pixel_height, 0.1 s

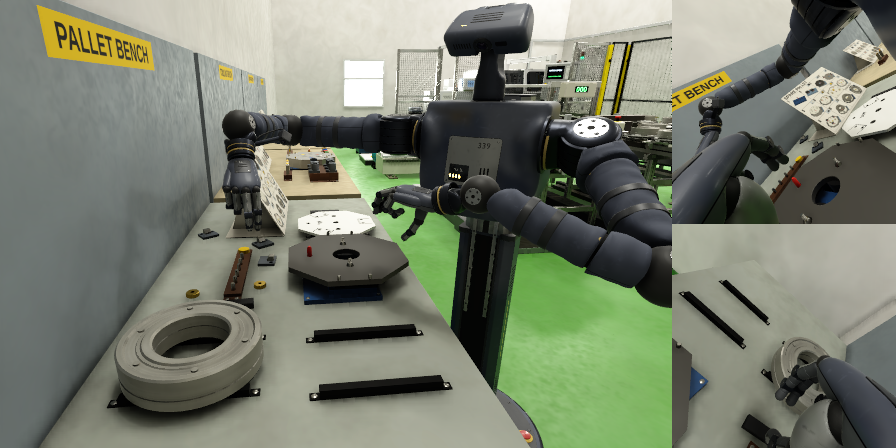R -182 276 828, 1 100 1, 22 0 -98, 33, tips 15 26 123, 23 72 125, 6 74 124, -10 41 65, -21 39 59. L 128 292 867, -44 82 36, 64 57 -51, 73, tips 15 -3 124, 23 -90 125, 6 -91 125, -10 -40 66, -22 -39 60. Base. Camera 463, 0 32 95, 100 0 0

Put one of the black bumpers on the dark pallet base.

R239241146499501500511t500492502i501504501m500502502r500500500l500500501 L391221171500500500499t500500500i500500500m500500500r500500500l500500500 B500500500
